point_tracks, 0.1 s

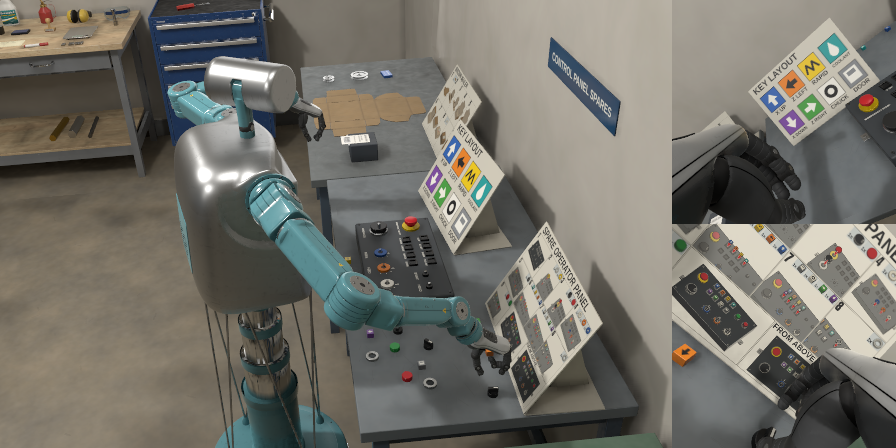R 374 352 1748, 6 84 53, 100 -3 -5, 21, tips 15 22 124, 15 72 125, 6 43 74. L -75 -279 2329, 6 84 53, -95 22 -24, 8, tips 15 -35 125, 24 -58 125, 6 -59 126. Base. Camera 1304, -6 -85 -53
0: (493.4, 331.1, 1.684)
1: (481.9, 369.5, 1.750)
2: (498.9, 369.1, 1.747)
3: (0.015, 0.022, 0.124)
4: (0.015, 0.072, 0.125)
5: (0.006, 0.043, 0.074)
10: (308.7, 100.9, 2.266)
11: (307.5, 136.7, 2.326)
12: (315.9, 135.0, 2.333)
13: (0.015, -0.035, 0.125)
14: (0.024, -0.058, 0.125)
15: (0.006, -0.059, 0.126)
base: (0.000, 0.000, 0.000)

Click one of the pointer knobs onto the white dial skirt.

0: (497.1, 336.0, 1.678)
1: (485.6, 374.5, 1.743)
2: (502.8, 374.3, 1.740)
10: (308.7, 100.9, 2.266)
11: (307.5, 136.7, 2.326)
12: (316.0, 135.0, 2.333)
13: (0.015, -0.035, 0.124)
14: (0.024, -0.059, 0.126)
